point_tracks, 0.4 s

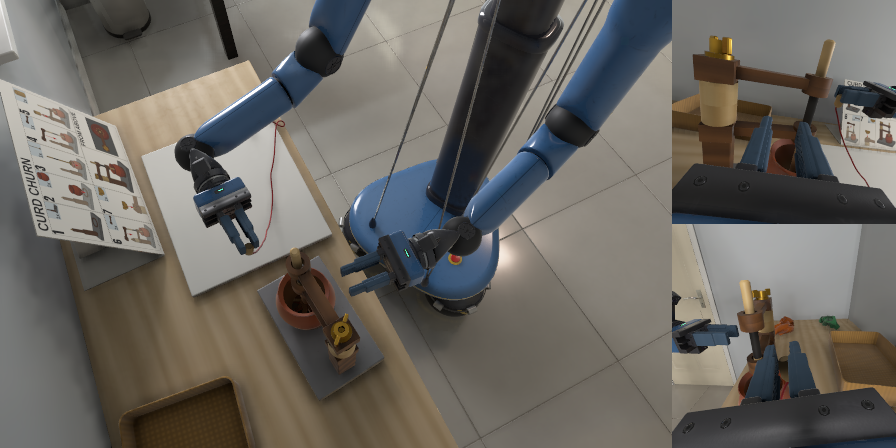R -160 34 875, 53 78 -34, -84 43 -33, 16. L 28 101 873, -93 35 -15, -38 -83 41, 30. Base. Camera 1054, -2 -44 -90
0: (216.8, 191.7, 0.916)
1: (255.1, 237.6, 0.881)
2: (237.2, 246.2, 0.869)
10: (410.5, 255.0, 0.891)
11: (345.1, 266.8, 0.883)
12: (356.0, 291.1, 0.863)
base: (0.000, 0.000, 0.000)

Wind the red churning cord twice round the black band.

0: (233.0, 219.2, 0.894)
1: (268.6, 268.2, 0.851)
2: (258.5, 273.9, 0.846)
10: (392.2, 264.3, 0.883)
11: (325.9, 275.8, 0.875)
12: (336.2, 300.7, 0.854)
